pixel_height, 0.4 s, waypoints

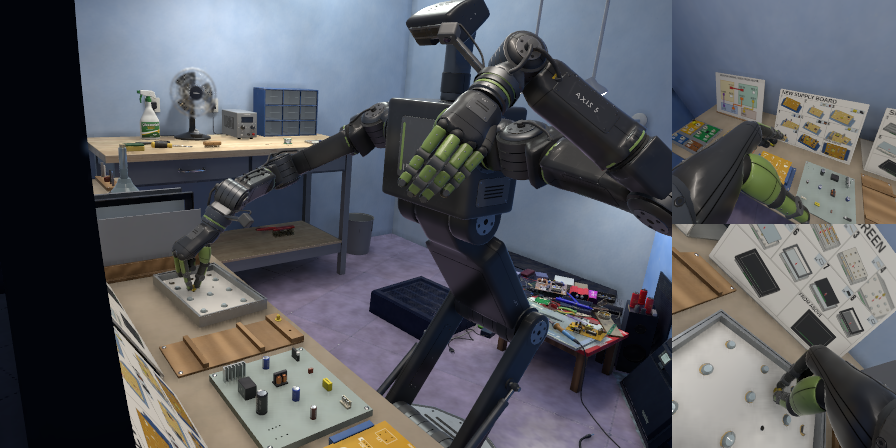R -305 482 1078, -3 100 4, -78 0 -63, 0, tips 15 38 125, 16 55 127, 6 45 64, -10 42 57, -22 41 52. L 114 126 684, -53 84 15, 25 -1 97, 96, tips 15 12 123, 21 -106 124, 4 -106 125, -13 -107 122, -28 -104 102. Base. Camera 513, 1 29 96, 100 -5 0

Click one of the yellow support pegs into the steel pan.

R192283029500500500501t503510497i501490496m500500500r500500500l501500501 L413172388 B500500500
